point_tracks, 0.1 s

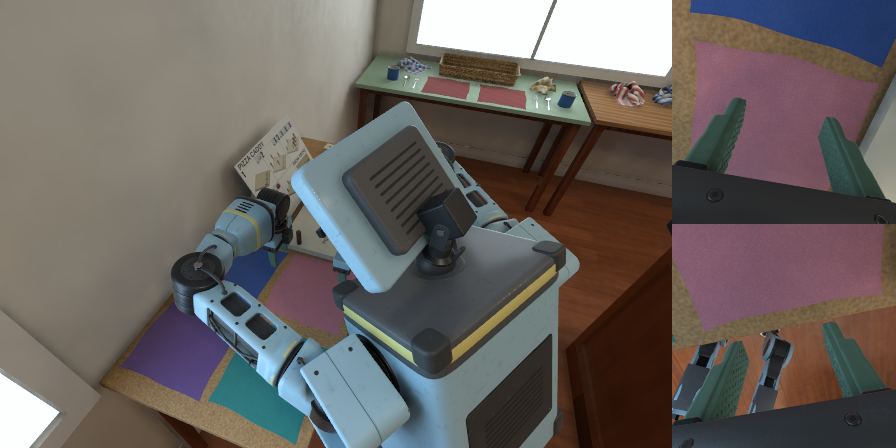R 29 149 1017, -3 72 70, 32 -65 69, 60. L -173 95 1059, -3 72 69, 32 -65 69, 59. Base. Camera 1749, 3 -72 -69
0: (346.9, 246.3, 0.934)
1: (340.7, 284.3, 0.990)
2: (348.8, 263.8, 1.044)
10: (275.0, 225.9, 0.976)
11: (283.9, 245.1, 1.086)
12: (272.7, 263.4, 1.032)
base: (0.000, 0.000, 0.000)

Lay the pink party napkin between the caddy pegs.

0: (346.8, 254.5, 0.958)
1: (340.8, 291.1, 1.014)
2: (348.8, 270.7, 1.068)
10: (276.3, 233.5, 1.002)
11: (285.0, 251.4, 1.112)
12: (273.9, 269.6, 1.058)
